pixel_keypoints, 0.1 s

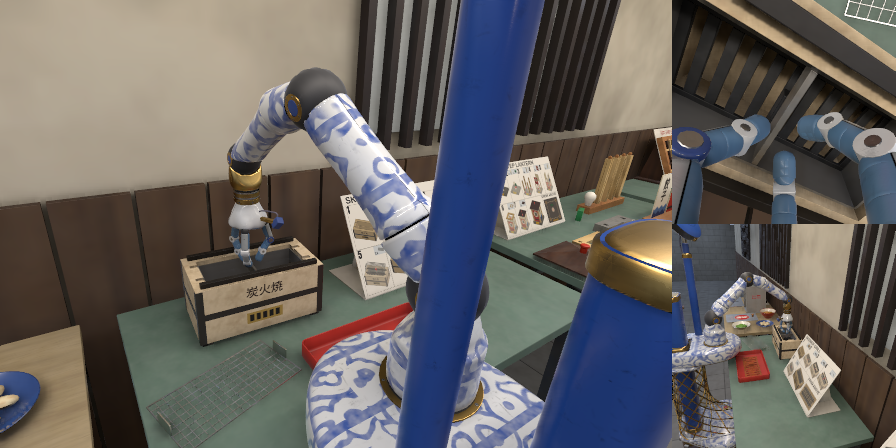R -212 83 979, -3 92 39, -87 17 -47, 25, tips 0 -20 147, 17 10 147, -18 10 147. Base. Camera 625, 5 -92 -38

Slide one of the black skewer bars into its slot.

R410466497423533496402536498t500500500i500500500m500500500 B500500500
